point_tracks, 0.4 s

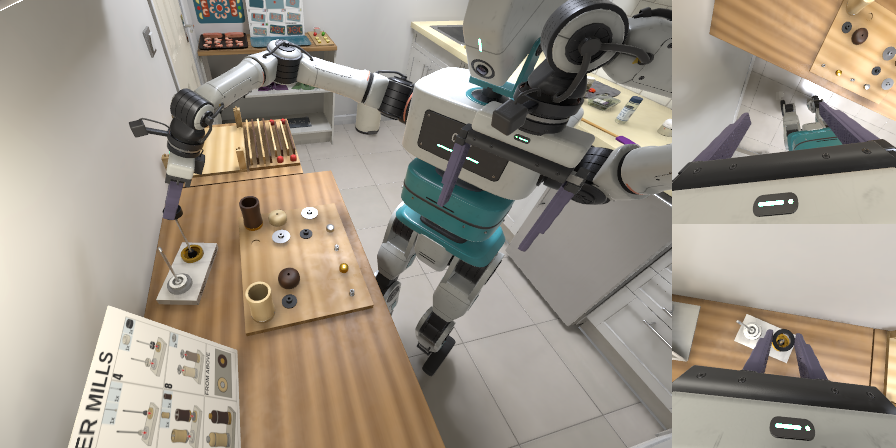R -397 -41 740, -46 70 55, -27 -70 67, 41. L 237 -9 496, -4 70 71, -73 -51 46, 128. Base. Camera 719, 4 -70 -71
0: (178.7, 166.0, 0.675)
1: (168.4, 214.6, 0.720)
2: (170.6, 198.0, 0.760)
10: (516.6, 152.7, 0.410)
11: (441.6, 195.5, 0.530)
12: (529.1, 241.9, 0.461)
base: (0.000, 0.000, 0.000)

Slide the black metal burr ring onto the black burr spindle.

0: (190.3, 195.8, 0.735)
1: (180.3, 237.3, 0.784)
2: (181.5, 223.9, 0.817)
10: (516.5, 152.7, 0.410)
11: (441.5, 195.5, 0.530)
12: (529.1, 241.9, 0.461)
